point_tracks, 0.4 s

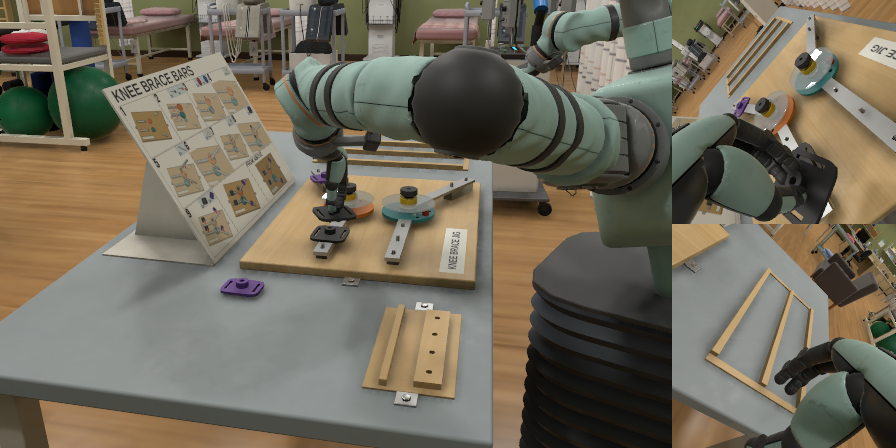R 377 -241 1433, 1 93 37, -89 -16 42, 50, tips 13 8 104, 20 70 105, 5 70 105. L -4 -28 948, -1 93 38, -16 37 -91, 12, tips 13 -31 104, 20 -56 105, 5 -54 105. Base. Camera 432, -1 -93 -37
0: (512.3, 56.7, 1.388)
1: (523.5, 114.2, 1.418)
2: (491.5, 111.4, 1.447)
3: (0.013, 0.008, 0.104)
4: (0.020, 0.070, 0.105)
5: (0.005, 0.070, 0.105)
10: (333.3, 122.0, 0.902)
11: (330.8, 207.5, 0.933)
12: (334.3, 199.9, 0.962)
13: (0.013, -0.031, 0.104)
14: (0.020, -0.056, 0.105)
15: (0.005, -0.054, 0.105)
base: (0.000, 0.000, 0.000)

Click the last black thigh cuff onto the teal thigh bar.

0: (512.4, 56.6, 1.388)
1: (523.6, 114.2, 1.418)
2: (491.5, 111.4, 1.447)
10: (376.0, 117.6, 0.927)
11: (371.7, 199.5, 0.964)
12: (377.3, 195.4, 0.981)
13: (0.013, -0.038, 0.102)
14: (0.019, -0.052, 0.105)
15: (0.005, -0.051, 0.104)
